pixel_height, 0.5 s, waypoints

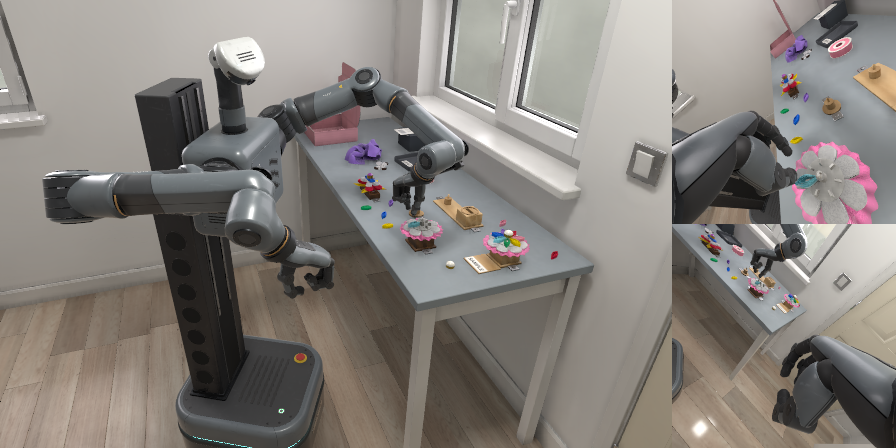R -60 555 720, -1 100 0, 86 0 51, 8, tips 17 29 108, 25 63 109, 6 44 75, -13 40 67. L 204 639 1216, 0 100 0, 51 0 -86, 8, tips 17 -30 124, 25 -64 125, 6 -44 75, -13 -40 67. Base. Camera 757, -1 49 87, 100 1 0

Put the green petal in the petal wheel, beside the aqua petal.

R307290203500500500501t500500500i500500500m500500500r500500499 L397186128500515500499t500500500i500500501m500500500r500500499 B500500499
